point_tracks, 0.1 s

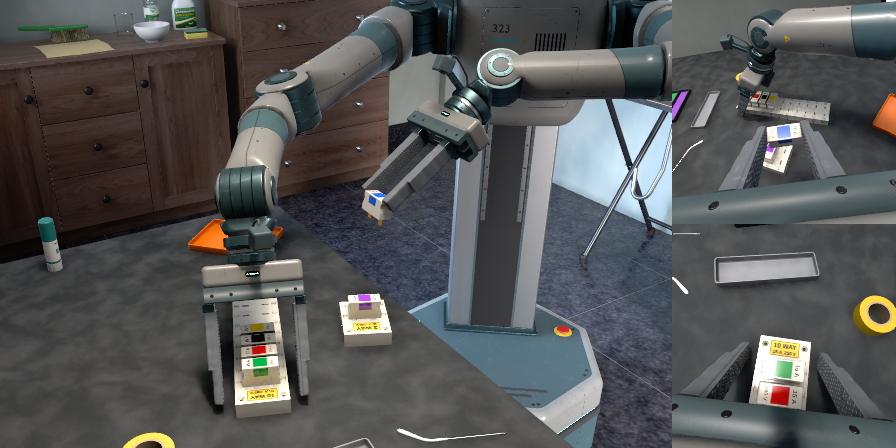R -97 216 920, 9 99 -6, -99 8 -13, 98. L 69 -45 1057, -71 70 -11, -49 -37 79, 47. Camera 614, -1 -90 -44
0: (253.4, 296.7, 0.928)
1: (305.4, 384.0, 0.928)
2: (214.9, 393.6, 0.913)
10: (436.7, 138.3, 1.070)
11: (369.4, 185.5, 1.084)
12: (393.6, 200.9, 1.031)

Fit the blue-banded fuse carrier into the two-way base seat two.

0: (253.1, 287.8, 0.922)
1: (305.5, 375.7, 0.921)
2: (214.3, 385.2, 0.906)
10: (436.9, 138.2, 1.070)
11: (371.3, 186.6, 1.080)
12: (391.9, 199.6, 1.035)
